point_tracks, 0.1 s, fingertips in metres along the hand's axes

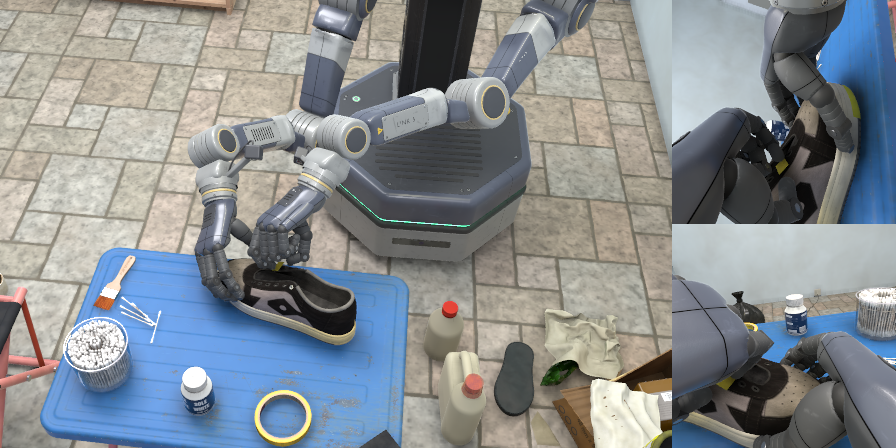R -141 89 1260, 54 81 21, -47 50 -73, 74, tips 16 1 124, 22 91 125, 4 90 125, -13 88 122, -27 88 109. L -86 74 1235, 4 98 22, 87 -14 47, 8, tips 17 -31 106, 17 -65 108, 6 -43 74, -10 -40 66, -22 -39 60. Camera 1518, 3 -64 -77
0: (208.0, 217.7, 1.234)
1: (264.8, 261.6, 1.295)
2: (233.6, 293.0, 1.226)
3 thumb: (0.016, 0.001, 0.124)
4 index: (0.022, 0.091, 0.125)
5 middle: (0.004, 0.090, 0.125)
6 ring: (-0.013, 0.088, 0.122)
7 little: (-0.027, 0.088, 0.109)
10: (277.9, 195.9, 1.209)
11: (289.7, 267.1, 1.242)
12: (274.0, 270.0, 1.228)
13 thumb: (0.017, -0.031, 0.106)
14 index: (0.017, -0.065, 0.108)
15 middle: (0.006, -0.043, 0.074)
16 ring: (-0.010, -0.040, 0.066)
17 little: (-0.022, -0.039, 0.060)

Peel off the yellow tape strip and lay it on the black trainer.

0: (207.1, 217.7, 1.235)
1: (261.7, 263.8, 1.289)
2: (235.3, 290.4, 1.231)
3 thumb: (0.014, 0.016, 0.124)
4 index: (0.022, 0.083, 0.125)
5 middle: (0.004, 0.087, 0.125)
6 ring: (-0.013, 0.085, 0.122)
10: (278.0, 195.2, 1.208)
11: (289.7, 266.4, 1.241)
12: (275.1, 269.3, 1.229)
13 thumb: (0.017, -0.030, 0.107)
14 index: (0.017, -0.061, 0.107)
